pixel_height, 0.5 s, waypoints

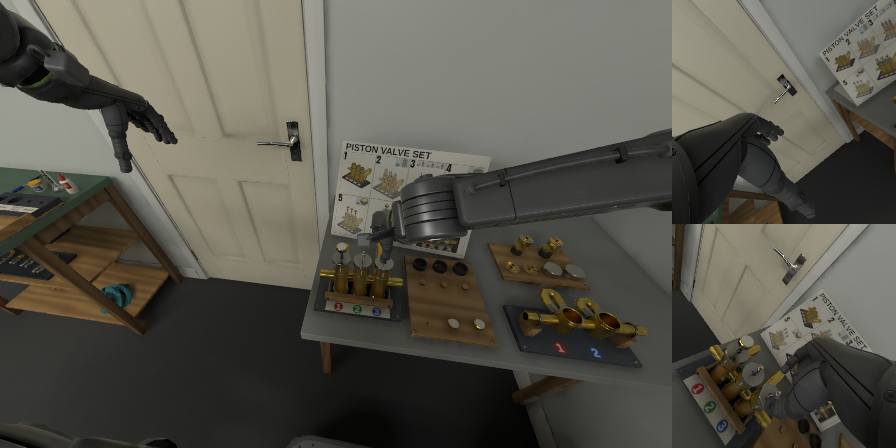R 87 357 311, 0 100 1, -14 -1 99, 24, tips 13 14 104, 13 65 105, 6 37 62, -8 34 55, -18 33 50. L -302 176 361, 0 100 0, -15 0 -99, 81, tips 13 10 103, 18 -89 104, 3 -90 105, -11 -90 102, -24 -88 86. Base. Camera 561, 0 68 73, 100 0 0

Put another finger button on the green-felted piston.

R452284154500483500501t500500500i500500500m500500499r500500500l500500500 L149150386500500500500
